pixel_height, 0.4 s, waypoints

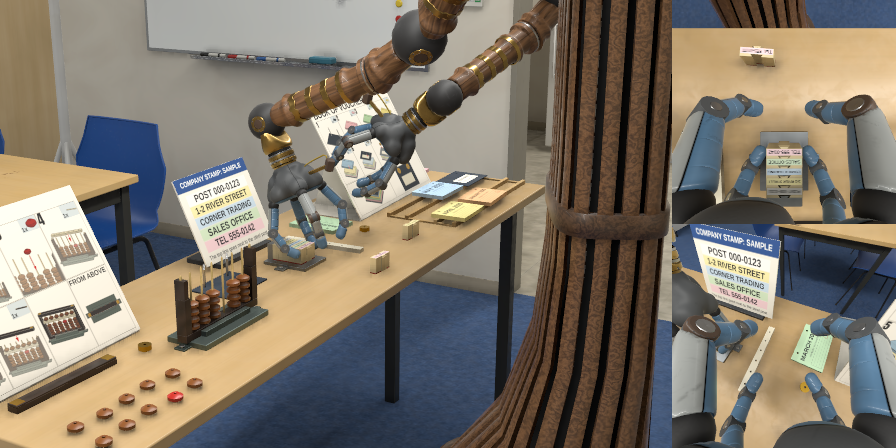R 24 610 2418, -77 63 10, 53 55 64, 105, tips 0 -62 178, 63 0 178, 0 63 179, -62 0 179. L -49 714 2212, 37 90 -22, 19 -31 -93, 87, tips 0 54 179, 53 0 178, 0 -53 179, -53 1 179. Base. Camera 772, 0 29 96, 100 1 0

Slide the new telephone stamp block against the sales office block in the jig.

R348170163500500500501t500500500i500500500m500500500r499500500 L316212122500500500535t500519500i519500501m500481501r481499501 B500500500
